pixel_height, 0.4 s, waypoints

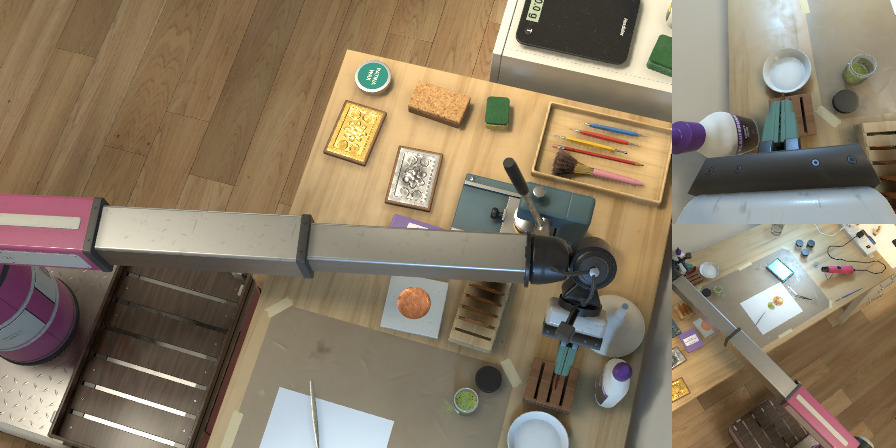R 248 1571 361, -23 61 -75, -96 0 29, 0. Camera 1685, -8 93 37, 100 8 0

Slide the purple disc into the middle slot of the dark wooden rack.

R560366106500501500501
